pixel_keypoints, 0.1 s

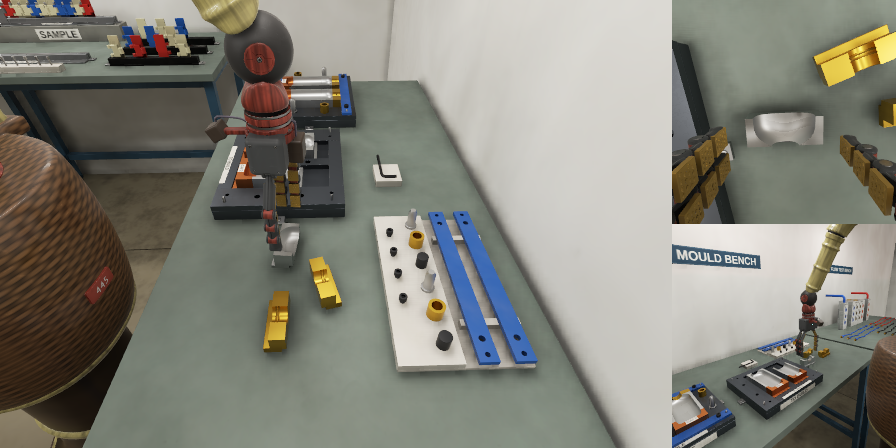R -93 -5 615, 0 75 67, -9 66 -74, 104. Camera 481, -1 -74 -67

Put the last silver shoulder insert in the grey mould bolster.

R439411508
